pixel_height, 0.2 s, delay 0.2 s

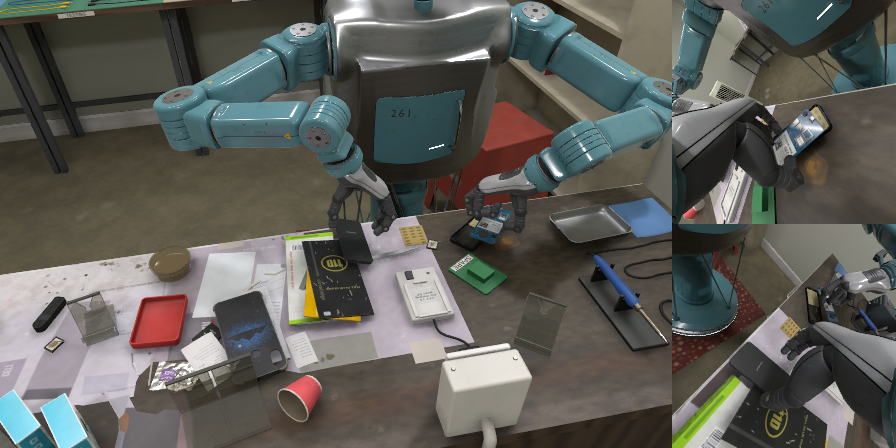R 8 589 716, -28 96 -7, 94 28 17, 69, tips 15 5 124, 21 89 125, 4 89 125. L 262 619 729, -11 99 -12, 85 3 -52, 25, tips 16 -19 106, 17 -74 107, 6 -43 68. Base. Camera 646, -3 63 77, 100 5 0

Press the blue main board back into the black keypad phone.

R352223058500501501501t500500500i500500500m500500500 L479219028499523500485t500497499i501504499m500500500 B500500500
